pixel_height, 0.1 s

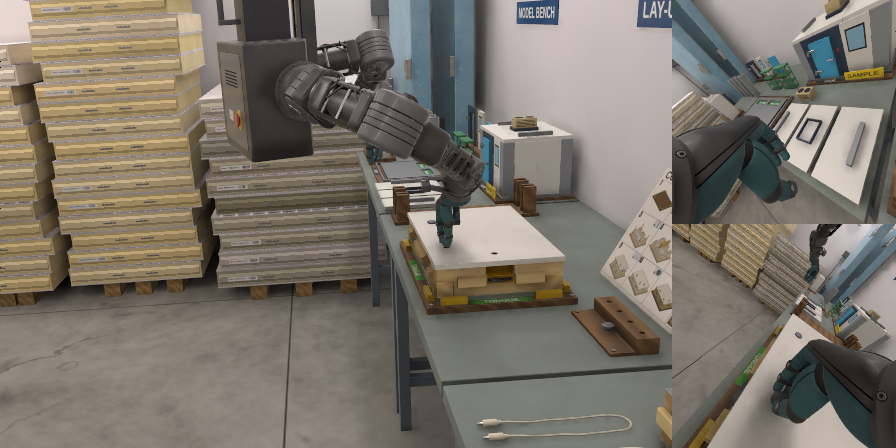R 235 524 1523, 0 100 0, -5 0 100, 8, tips 15 30 124, 24 55 126, 6 52 125, -10 41 59. L 106 482 2292, 1 100 0, -51 1 -86, 30, tips 15 -24 124, 21 -69 125, 4 -69 125, -13 -69 122. Base. Camera 657, -2 30 95, 100 6 0

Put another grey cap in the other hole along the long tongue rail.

R446237134495500504492t500507498i499497499m500497498r500500500 L373158175t500500500i500499500m500500500r500500500 B500500500
